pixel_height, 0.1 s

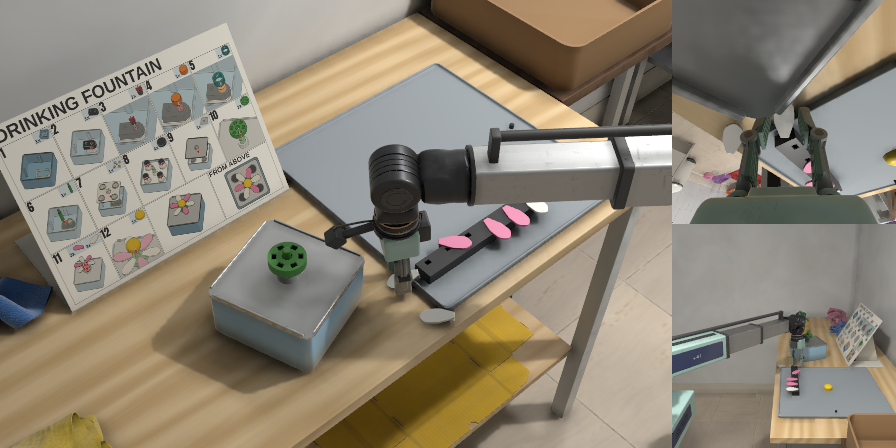R 102 1082 925, 9 99 11, -19 -9 98, 36. Base. Camera 1109, 0 72 69, 100 0 0

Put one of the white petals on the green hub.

R398274025 B500500500
